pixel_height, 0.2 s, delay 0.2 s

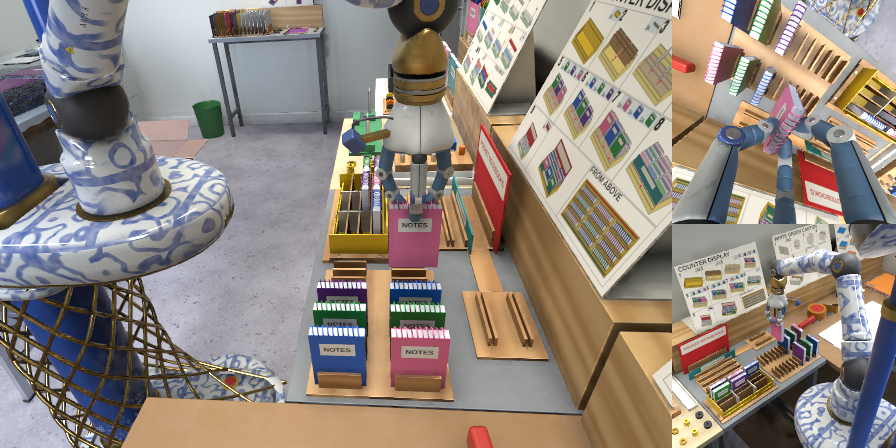R 90 302 496, 1 100 0, 9 0 100, 20, tips 0 -15 148, 16 11 147, -16 11 148. Base. Camera 507, -3 55 83, 100 6 0

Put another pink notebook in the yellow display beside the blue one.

R397173230502545501485t500516492i495488496m504489496 B500500500
